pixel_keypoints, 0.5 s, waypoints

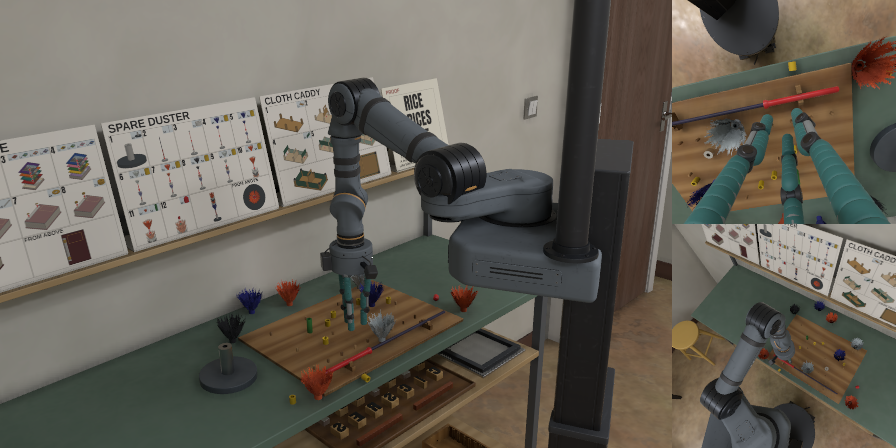R 44 232 1584, 5 94 33, -32 33 -89, 32. Base. Camera 888, -4 -94 -35

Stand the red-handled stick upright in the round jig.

R523628513528686513522701514 B500500500
